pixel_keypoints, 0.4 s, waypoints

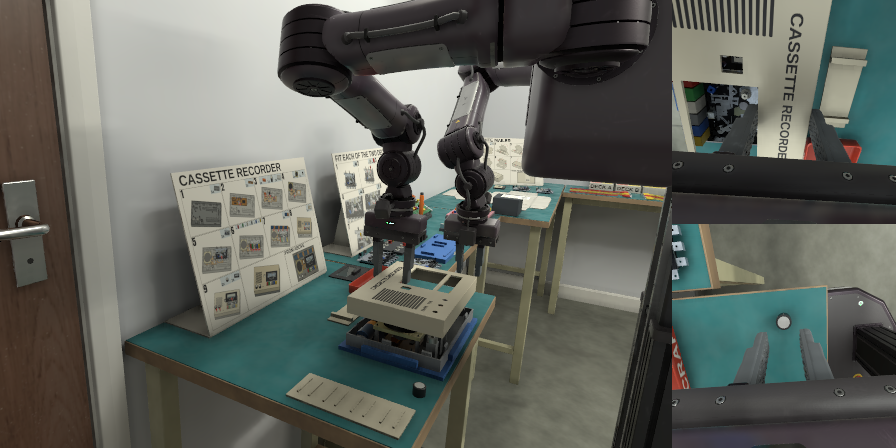R 303 101 1018, 6 92 38, 87 14 -47, 30. L 109 97 875, -4 97 24, -87 -15 47, 49. Base. Camera 1183, 3 -97 -24

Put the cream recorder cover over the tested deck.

R634492498620562499642568499 L558500506540583504568593509 B500500500
